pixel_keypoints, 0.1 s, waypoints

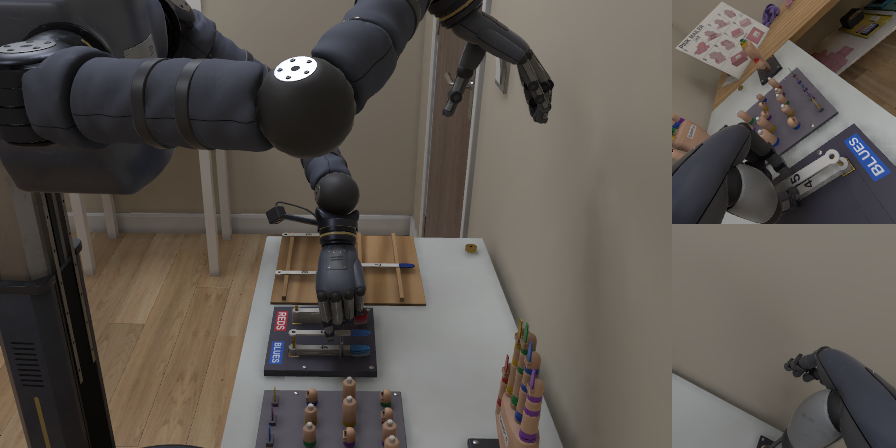R 212 -156 918, 0 89 45, 100 3 -5, 96, tips 15 -12 123, 21 106 124, 4 106 125, -13 107 122, -28 104 102. L -8 171 1094, 3 93 37, 0 -37 93, 3, tips 15 -33 124, 16 -58 125, 7 -44 72, -10 -40 64, -22 -39 58. Camera 699, 0 -89 -45

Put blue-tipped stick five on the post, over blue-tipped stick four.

R665191500612326500698329500 L491558501494654499494662503t500498500i501501500m500500501r500500501l500500501
